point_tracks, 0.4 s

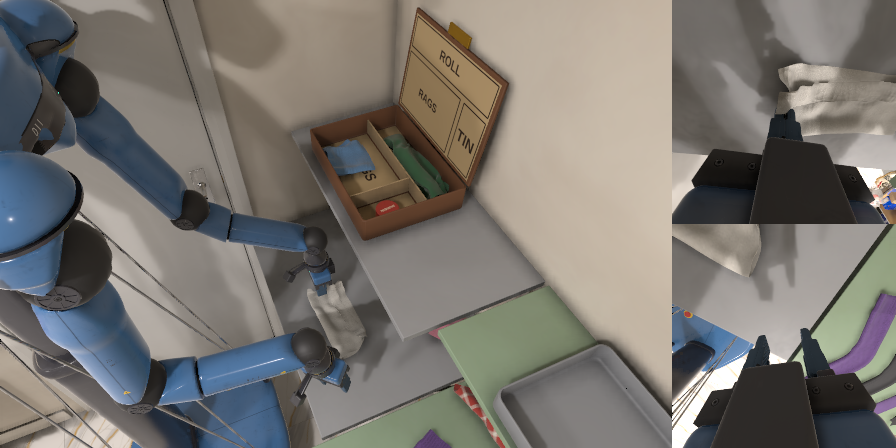R -1 378 1108, 25 58 78, 89 18 -42, 46. L -44 196 1366, 7 68 73, 35 66 -66, 3. Base. Camera 1196, -5 -65 -75
0: (321.1, 363.5, 1.015)
1: (322.4, 376.0, 1.122)
2: (347.0, 385.0, 1.094)
10: (316.2, 264.0, 1.279)
11: (321.4, 292.1, 1.359)
12: (318.8, 286.0, 1.374)
base: (0.000, 0.000, 0.000)

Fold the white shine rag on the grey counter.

0: (320.7, 363.5, 1.014)
1: (322.1, 376.0, 1.122)
2: (346.8, 384.9, 1.094)
10: (307.1, 251.0, 1.232)
11: (312.8, 279.8, 1.314)
12: (310.5, 274.4, 1.327)
